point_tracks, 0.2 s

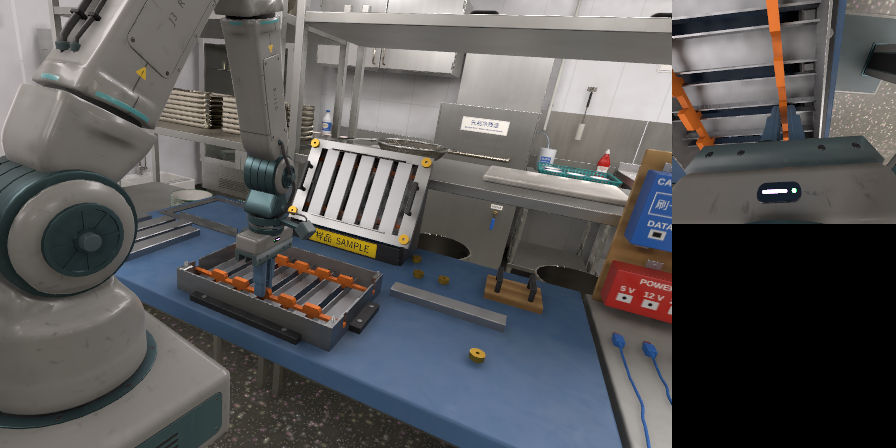R -139 121 721, -11 93 34, -45 26 -86, 9. Base. Camera 1221, 11 -94 -32
0: (265.2, 228.0, 0.680)
1: (266.8, 283.7, 0.734)
2: (257.3, 289.9, 0.709)
base: (0.000, 0.000, 0.000)

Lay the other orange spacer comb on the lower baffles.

0: (264.5, 228.5, 0.681)
1: (268.8, 282.9, 0.739)
2: (255.1, 291.9, 0.703)
